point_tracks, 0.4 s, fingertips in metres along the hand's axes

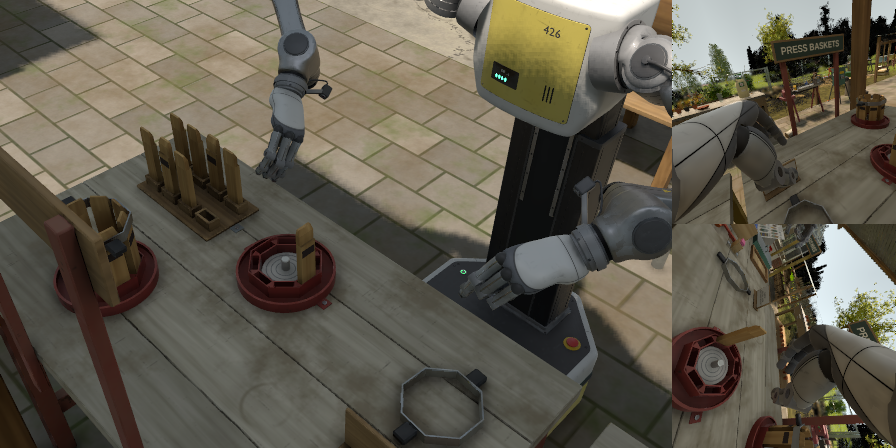R -127 -108 1365, -48 82 31, 27 48 -84, 31, tips 15 28 134, 25 74 135, 7 75 135, -11 80 131. L 209 93 1023, -51 47 72, 79 -9 61, 24, tips 14 -22 134, 17 -79 135, 7 -47 80, -11 -44 71. Base. Camera 1048, 1 -75 -66
0: (297.8, 112.8, 1.328)
1: (266.4, 161.8, 1.386)
2: (271.5, 172.6, 1.344)
3 thumb: (0.015, 0.028, 0.134)
4 index: (0.025, 0.074, 0.135)
5 middle: (0.007, 0.075, 0.135)
6 ring: (-0.011, 0.080, 0.131)
10: (539.3, 250.4, 0.937)
11: (489.9, 285.2, 1.037)
12: (469.5, 289.5, 1.010)
13 thumb: (0.014, -0.022, 0.134)
14 index: (0.017, -0.079, 0.135)
15 middle: (0.007, -0.047, 0.080)
16 ring: (-0.011, -0.044, 0.071)
base: (0.000, 0.000, 0.000)

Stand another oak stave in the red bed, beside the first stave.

0: (271.3, 101.3, 1.345)
1: (251.9, 139.8, 1.439)
2: (241.3, 151.5, 1.399)
3 thumb: (0.015, 0.027, 0.134)
4 index: (0.025, 0.075, 0.136)
6 ring: (-0.011, 0.077, 0.131)
10: (540.3, 251.5, 0.936)
11: (490.9, 286.1, 1.037)
12: (470.3, 290.5, 1.009)
13 thumb: (0.014, -0.023, 0.134)
14 index: (0.017, -0.078, 0.135)
